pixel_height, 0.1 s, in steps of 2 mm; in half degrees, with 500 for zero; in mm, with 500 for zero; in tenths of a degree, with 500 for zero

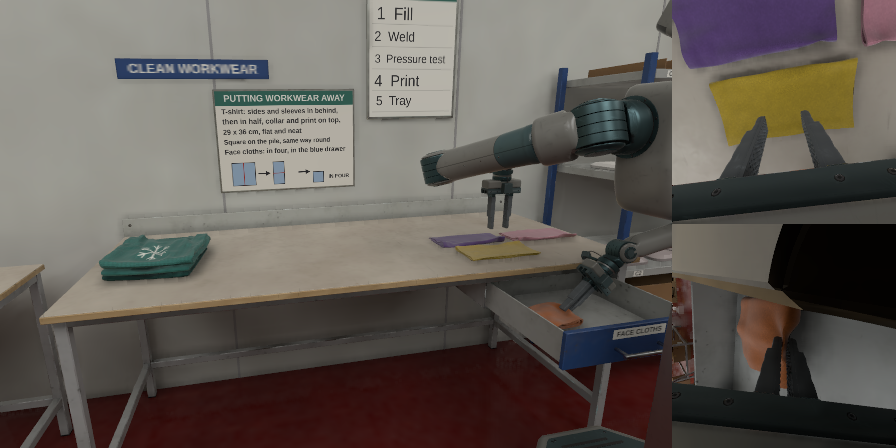R 742 609 1233, -69 71 -15, 69 71 15, 8. L 583 378 1448, 0 100 -1, 98 1 20, 49. Base. Camera 1285, 0 24 97, 100 2 0

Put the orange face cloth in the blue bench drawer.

R565308338500500500516 L497224453 B500500500
